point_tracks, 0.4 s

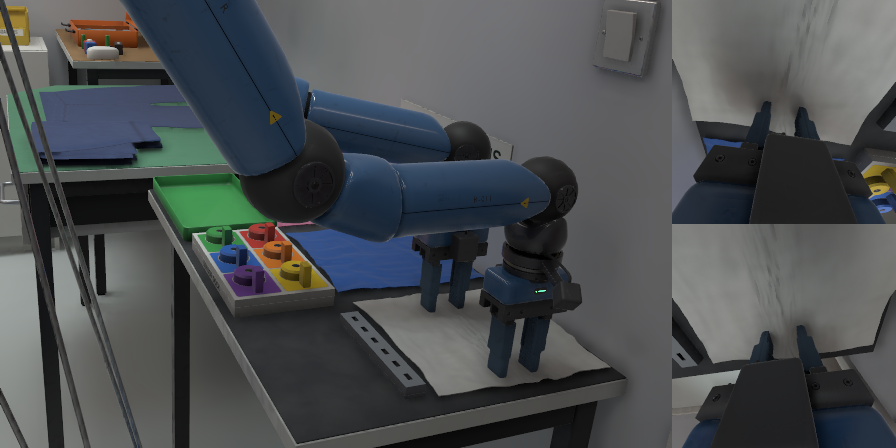R 220 170 925, -7 94 34, 92 -8 39, 36. L 154 109 1081, -7 94 34, -92 7 -39, 36. Base. Camera 472, 7 -94 -34
0: (527.9, 271.5, 0.884)
1: (493.8, 363.6, 0.914)
2: (531.1, 356.9, 0.936)
10: (451.9, 220.4, 1.039)
11: (424.8, 300.5, 1.070)
12: (458.4, 296.1, 1.091)
base: (0.000, 0.000, 0.000)

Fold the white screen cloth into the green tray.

0: (528.0, 272.6, 0.885)
1: (495.9, 364.2, 0.916)
2: (529.2, 358.2, 0.936)
10: (451.9, 221.3, 1.040)
11: (426.5, 301.0, 1.071)
12: (456.6, 297.2, 1.091)
